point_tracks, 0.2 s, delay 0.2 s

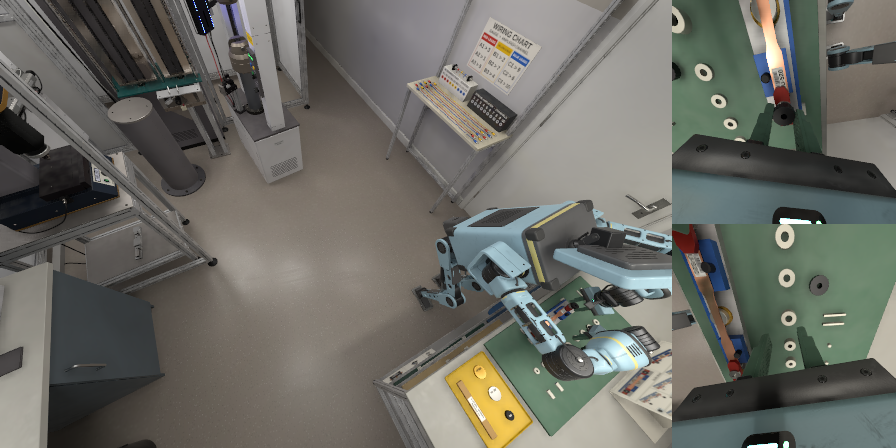R 1041 503 1018, -6 49 87, 60 71 -36, 36. L 1109 377 1112, -4 49 87, -6 -87 49, 28. Base. Camera 1997, 5 -49 -87
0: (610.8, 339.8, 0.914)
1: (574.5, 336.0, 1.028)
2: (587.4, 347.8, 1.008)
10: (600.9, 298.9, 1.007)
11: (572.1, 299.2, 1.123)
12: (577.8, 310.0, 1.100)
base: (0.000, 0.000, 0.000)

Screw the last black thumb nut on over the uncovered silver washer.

0: (626.5, 347.3, 0.921)
1: (588.2, 342.8, 1.035)
2: (602.8, 354.7, 1.015)
10: (600.4, 299.0, 1.009)
11: (573.3, 302.3, 1.118)
12: (575.7, 306.9, 1.108)
